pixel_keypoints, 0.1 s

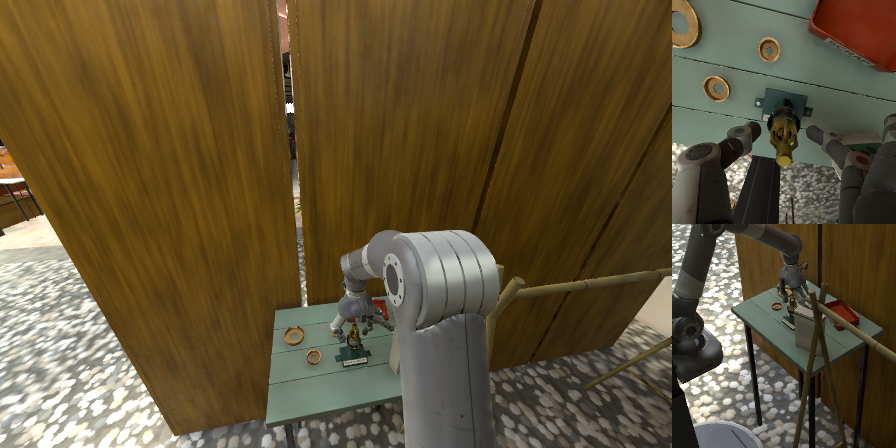R 62 374 765, 0 91 42, 95 -14 29, 61, tips 0 -43 176, 30 125 157, 0 41 178, -30 125 157. Base. Camera 776, 0 -91 -42

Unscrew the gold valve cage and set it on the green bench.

R519622500508666500527657497t500507500i500500500m500493500r500500500 B500500500
